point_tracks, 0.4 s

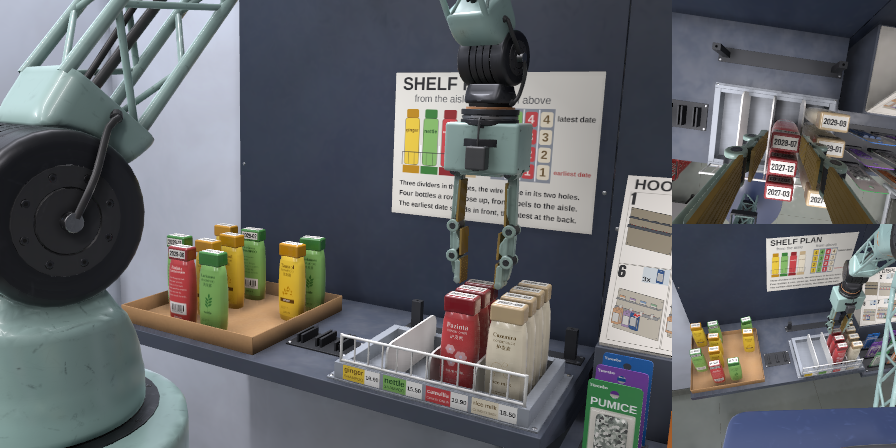R 239 75 1095, -2 98 18, 86 11 -51, 55. Base. Camera 453, 2 -98 -18
0: (484.1, 196.7, 1.073)
1: (458.3, 265.5, 1.114)
2: (502.1, 272.1, 1.076)
base: (0.000, 0.000, 0.000)

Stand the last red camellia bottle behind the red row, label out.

0: (436.7, 182.3, 1.101)
1: (411.1, 249.8, 1.143)
2: (456.2, 256.2, 1.101)
